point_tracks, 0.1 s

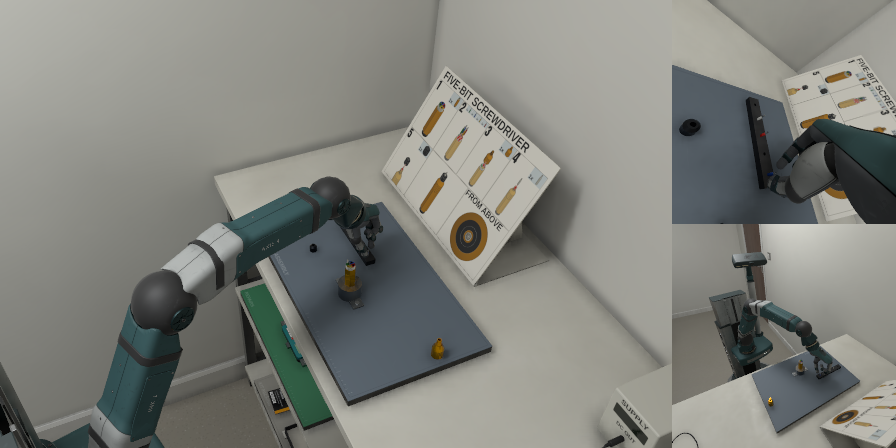R 66 48 1461, 18 80 58, 48 -58 66, 5, tips 15 33 124, 16 61 125, 7 44 74. Camera 1068, 1 -74 -67
0: (357.8, 199.3, 1.391)
1: (364.2, 249.9, 1.453)
2: (369.6, 242.6, 1.469)
3: (0.015, 0.033, 0.124)
4: (0.016, 0.061, 0.125)
5: (0.007, 0.044, 0.074)

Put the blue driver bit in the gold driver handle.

0: (357.7, 202.0, 1.396)
1: (364.0, 252.3, 1.457)
2: (369.4, 245.0, 1.474)
4: (0.015, 0.061, 0.125)
